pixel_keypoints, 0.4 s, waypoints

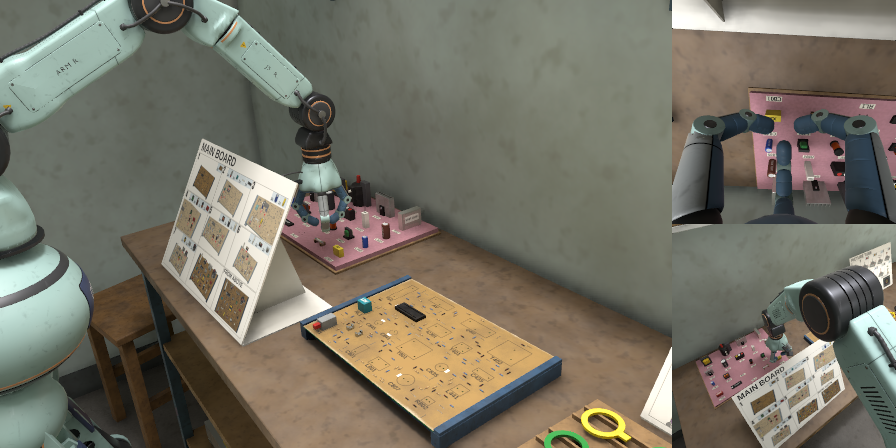R -24 5 1342, 9 91 41, -11 -40 91, 25, tips 0 -21 132, 18 10 132, -18 10 132. Base. Camera 626, -9 -91 -40

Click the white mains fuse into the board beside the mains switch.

R476428546488509545477498544t500500500i501500500m499501500 B500500500
